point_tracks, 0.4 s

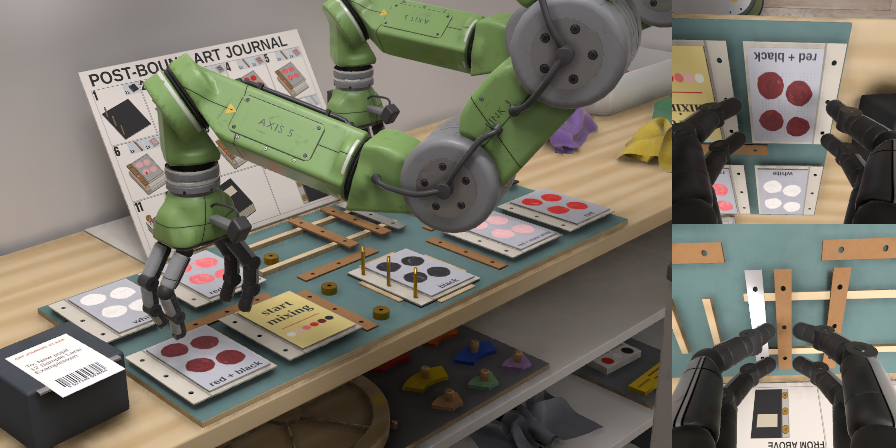R 29 -66 1578, 2 93 37, -74 27 -62, 14, tips 18 -15 146, 18 16 147, -18 16 147, -18 -16 147. L -154 98 1190, 2 92 38, -74 27 -61, 76, tips 18 46 147, 18 -46 147, -18 -46 147, -18 46 147. Base. Camera 626, -2 -92 -38
0: (352.9, 104.2, 1.533)
1: (362.2, 177.2, 1.589)
2: (346.0, 182.6, 1.568)
3: (0.018, -0.015, 0.146)
4: (0.018, 0.016, 0.147)
5: (-0.018, 0.016, 0.147)
6: (-0.018, -0.016, 0.147)
10: (194.6, 211.6, 1.144)
11: (167.6, 321.1, 1.161)
12: (235.2, 294.6, 1.220)
13: (0.018, 0.046, 0.147)
14: (0.018, -0.046, 0.147)
15: (-0.018, -0.046, 0.147)
16: (-0.018, 0.046, 0.147)
base: (0.000, 0.000, 0.000)

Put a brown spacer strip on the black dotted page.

0: (353.0, 107.8, 1.534)
1: (361.4, 180.6, 1.590)
2: (346.1, 185.7, 1.570)
3: (0.018, -0.014, 0.147)
4: (0.018, 0.014, 0.147)
5: (-0.018, 0.014, 0.147)
6: (-0.018, -0.014, 0.147)
10: (194.8, 211.6, 1.144)
11: (167.6, 321.3, 1.160)
12: (235.7, 294.5, 1.219)
13: (0.018, 0.045, 0.147)
14: (0.018, -0.046, 0.146)
15: (-0.018, -0.046, 0.146)
16: (-0.018, 0.046, 0.146)
